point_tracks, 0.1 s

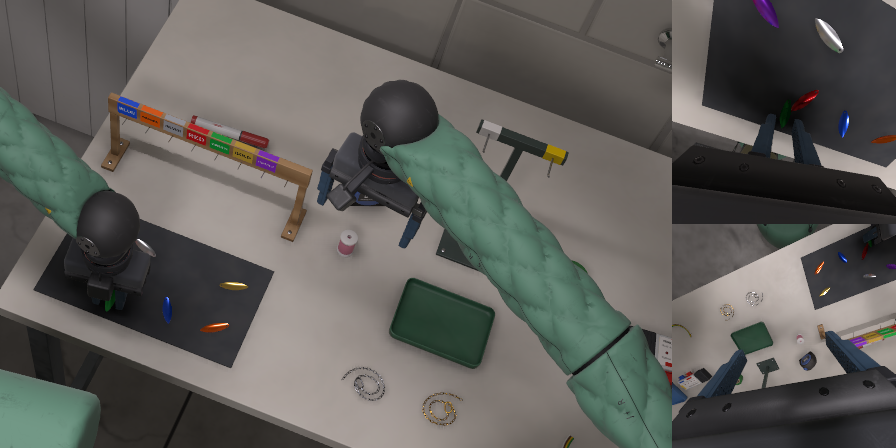R 38 -11 1370, -16 52 84, -88 -47 12, 110. L -337 109 1563, -16 52 84, 97 24 4, 24. Camera 1444, 16 -52 -84
0: (382.8, 162.2, 1.269)
1: (408.6, 238.2, 1.362)
2: (320.6, 191.9, 1.378)
10: (106.4, 256.6, 1.463)
11: (122.5, 300.2, 1.564)
12: (93.4, 293.2, 1.562)

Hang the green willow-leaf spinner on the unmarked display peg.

0: (382.6, 162.1, 1.270)
1: (408.4, 238.1, 1.362)
2: (320.5, 191.7, 1.378)
10: (106.8, 258.5, 1.467)
11: (122.8, 302.0, 1.568)
12: (93.8, 294.9, 1.567)
